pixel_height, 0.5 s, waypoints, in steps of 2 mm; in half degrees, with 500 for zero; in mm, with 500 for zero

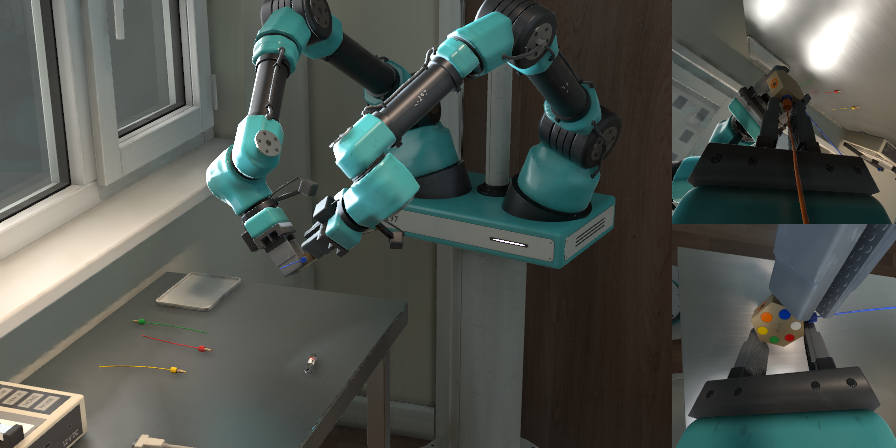R -88 714 1789, 53 77 -36, -17 -32 -93, 44. L -49 667 1769, -63 65 44, -19 42 -89, 15. Camera 1611, -1 34 94, 100 2 0

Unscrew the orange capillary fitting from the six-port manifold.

R293264449500500500490 L319239472425577552500
